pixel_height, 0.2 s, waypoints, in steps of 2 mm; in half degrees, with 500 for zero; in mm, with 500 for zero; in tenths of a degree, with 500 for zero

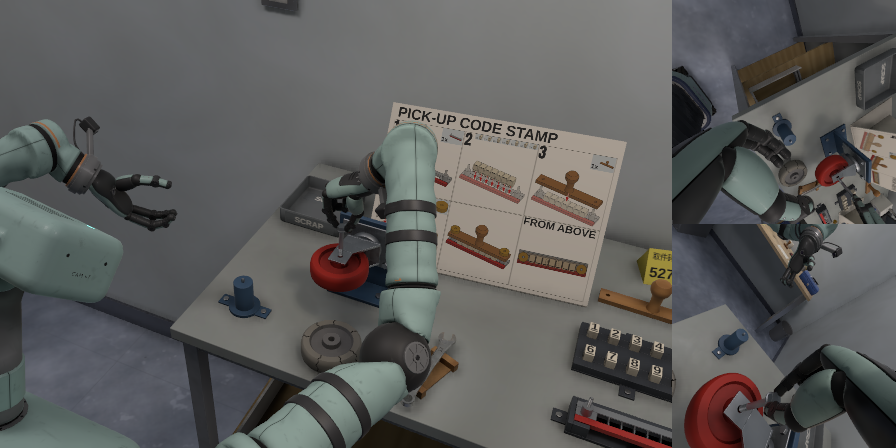R 29 646 859, 3 99 13, -90 -3 44, 2, tips 13 29 104, 14 50 105, 6 37 53. L -252 616 874, 100 0 0, 0 -100 0, 45, tips 13 -11 104, 18 -68 105, 4 -68 105. Base. Camera 1682, 2 60 80, 100 -3 0

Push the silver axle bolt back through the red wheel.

R341226516500500500498t501510497i501491497m500500500 L166199533500500500501t500500500i500500500m500500500 B500500500
